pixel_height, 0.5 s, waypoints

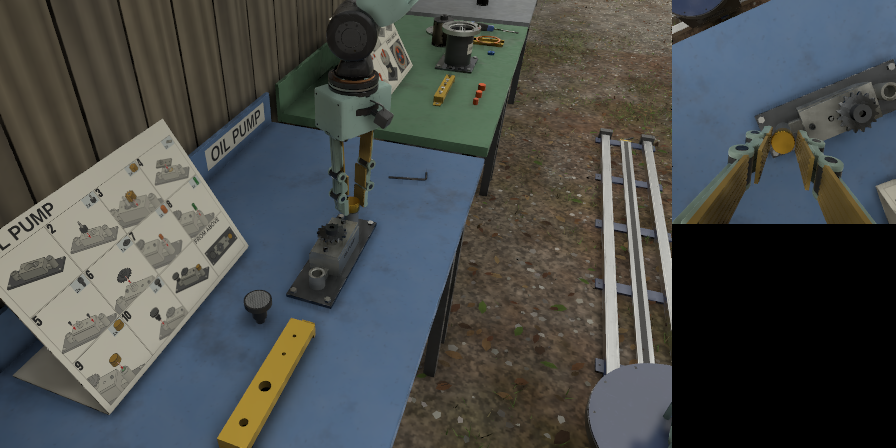R 28 612 905, 0 100 0, -78 0 -62, 37. Camera 700, 0 60 80, 100 1 0

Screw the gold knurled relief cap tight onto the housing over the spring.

R350198088500500500500
